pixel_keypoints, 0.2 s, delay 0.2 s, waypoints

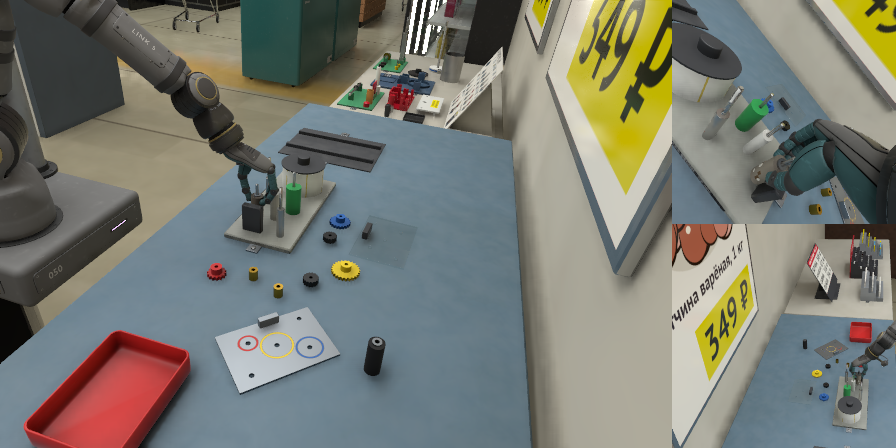R -151 -53 883, -9 83 54, 98 16 -8, 17, tips 13 23 105, 18 53 106, 3 52 105. Base. Camera 528, 9 -83 -55

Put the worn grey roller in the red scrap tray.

R420314451416407454427410455t501514496i499490497m500495498 B500500500
